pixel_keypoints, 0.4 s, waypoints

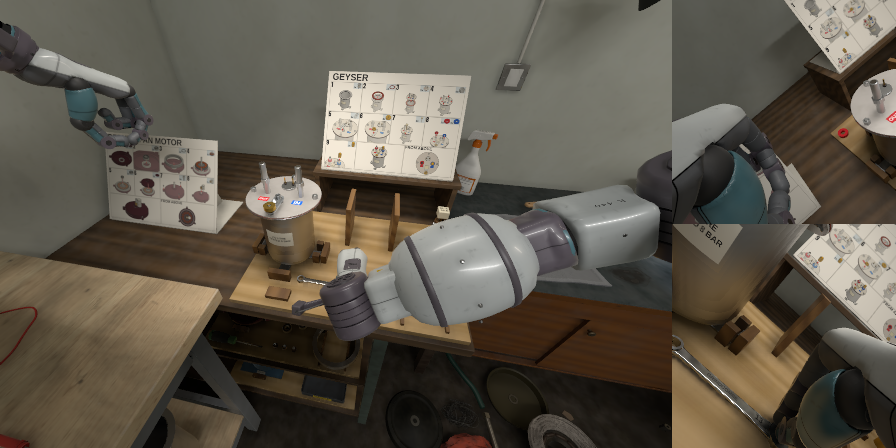R 47 151 653, 16 54 82, 7 -84 54, 0, tips 17 53 152, 25 67 156, 9 54 89. L -413 -157 508, 0 77 64, -37 59 -71, 0, tips 24 -49 133, 29 -65 135, 9 -54 85. Base. Head 11 40. Camera 574, 0 -77 -64

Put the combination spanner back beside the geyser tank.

R511551485517590484517573490t507516494i503480492m500500499 L258280501t501499500i500501500m500500500
